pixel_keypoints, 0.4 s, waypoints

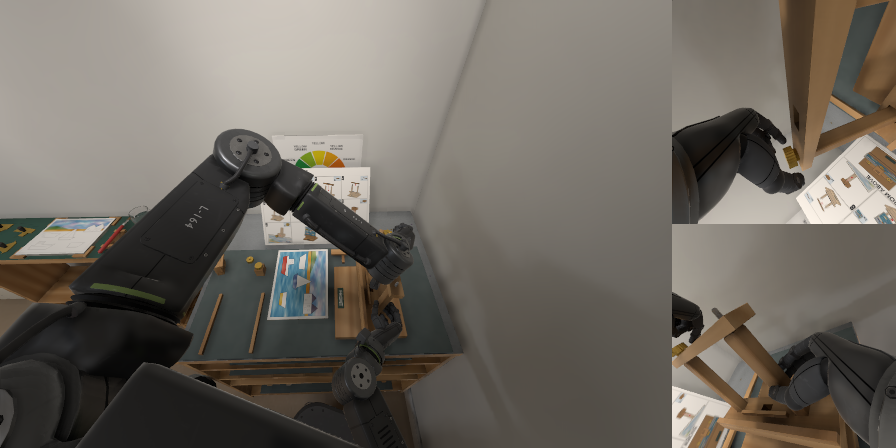R 122 210 585, -5 -53 84, 98 14 15, 15, tips 13 25 104, 19 52 105, 3 53 105, -10 53 102, -23 48 92. L 144 30 612, -26 -30 92, -96 -2 -28, 29, tips 12 -11 104, 12 -68 105, 6 -37 62, -8 -34 55, -18 -33 50. Base. Head 17 46. Camera 722, 0 -69 -72

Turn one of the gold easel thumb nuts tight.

R558688500542618502548619498t502521492i498488495m500494498r500496499l500500500 L577542500544515502558515498t500495500i500505500m500500500r500500501l501500500 B500500500
